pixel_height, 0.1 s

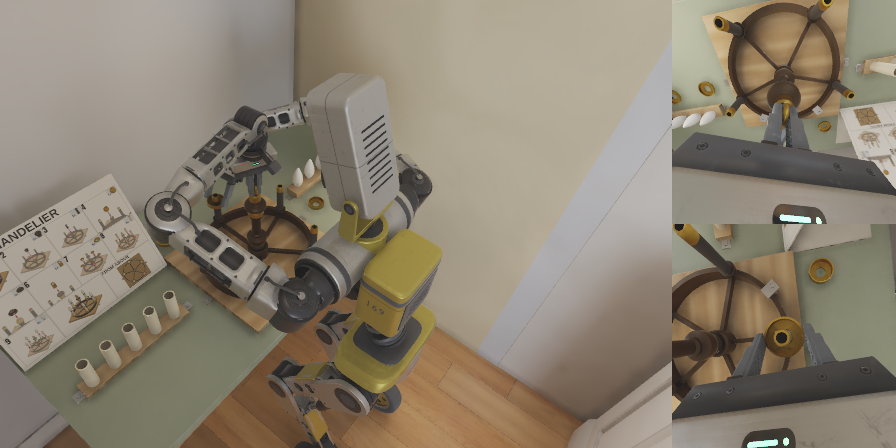R -264 1011 996, -25 88 -41, -84 0 54, 53. L -138 870 896, 0 100 0, -87 0 -50, 7. Base. Camera 1147, 6 74 67, 100 -8 0

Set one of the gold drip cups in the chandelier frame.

R217207096500500501490 L253188277500500500493 B500500500
